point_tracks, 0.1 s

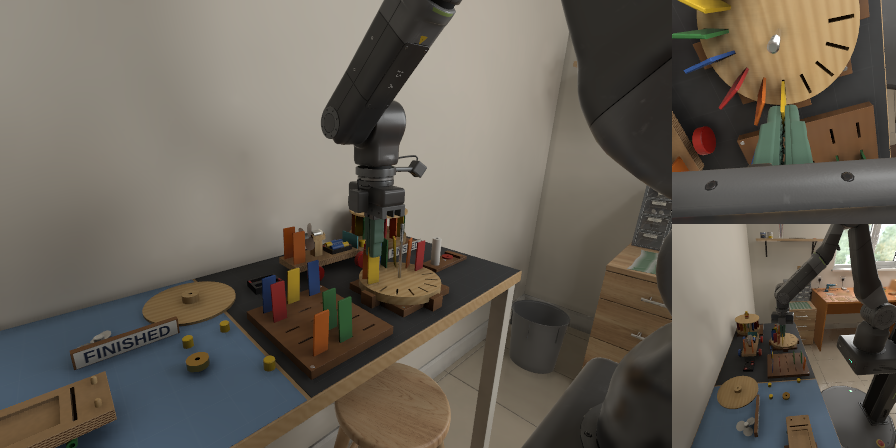R 69 47 619, 1 96 28, 47 24 -85, 2. Base. Camera 1117, 0 -96 -28
0: (374.3, 183.8, 0.586)
1: (369.3, 246.6, 0.628)
2: (375.9, 250.2, 0.610)
base: (0.000, 0.000, 0.000)

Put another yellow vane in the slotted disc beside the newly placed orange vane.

0: (374.4, 187.0, 0.588)
1: (369.6, 249.5, 0.630)
2: (375.7, 252.9, 0.613)
